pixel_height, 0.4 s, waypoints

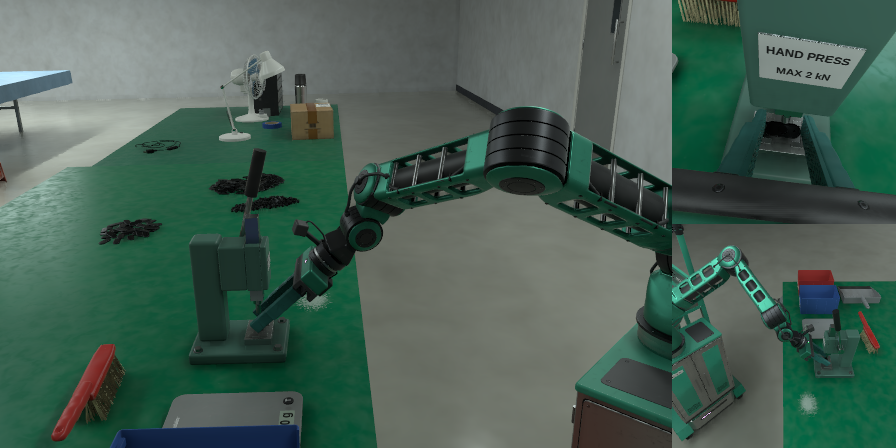R -164 567 1075, -74 67 -1, -2 0 100, 43. Camera 629, -1 33 94, 100 2 0

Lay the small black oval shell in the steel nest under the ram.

R259318060500502500497
